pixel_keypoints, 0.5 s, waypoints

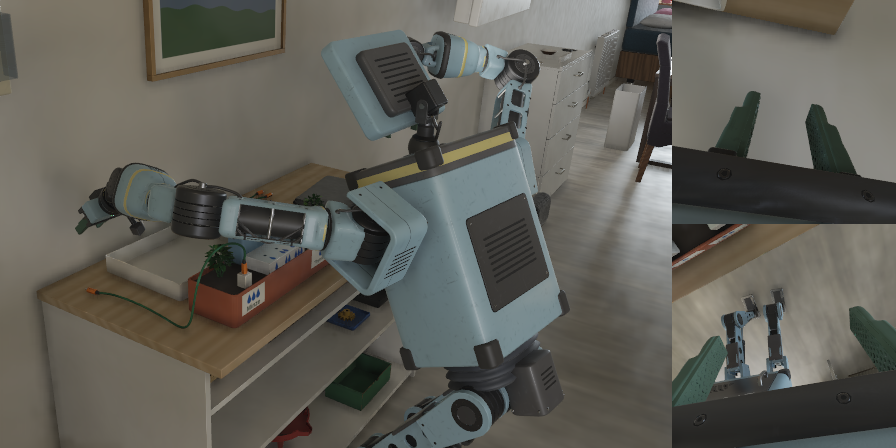R 177 -257 1917, -5 92 40, 68 -26 69, 110. L -595 4 1704, -64 43 64, -57 31 -76, 42. Base. Camera 905, 5 -92 -40

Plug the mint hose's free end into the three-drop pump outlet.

R568292500 L284546540248583530265567532 B500500500
